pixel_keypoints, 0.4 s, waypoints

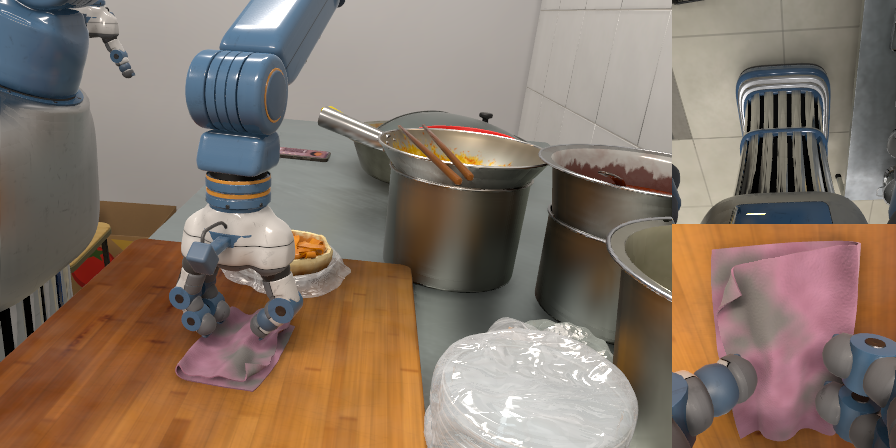R -96 90 600, -5 95 32, -96 -14 26, 31, tips 0 -25 113, 15 28 116, -15 28 116. L -497 -325 1240, -8 94 34, 99 10 -5, 115, tips 0 72 116, 15 -71 117, -15 -71 117. Camera 360, 8 -94 -34

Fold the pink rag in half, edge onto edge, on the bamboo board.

R401425472424621451367599466t500491503i500504502m500504502 L254170500
